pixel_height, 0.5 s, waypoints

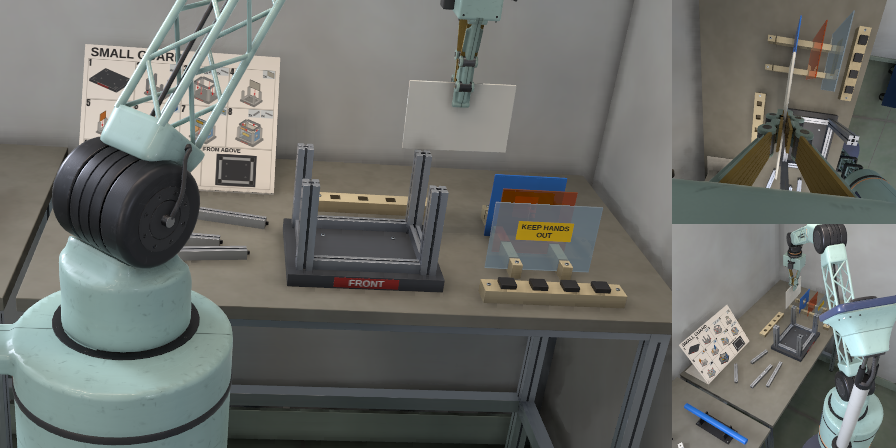R 299 584 1813, 2 100 1, 9 1 -100, 3. Base. Camera 888, 4 44 90, 100 -9 0

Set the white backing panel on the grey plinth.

R377084336498500502497 B500500500
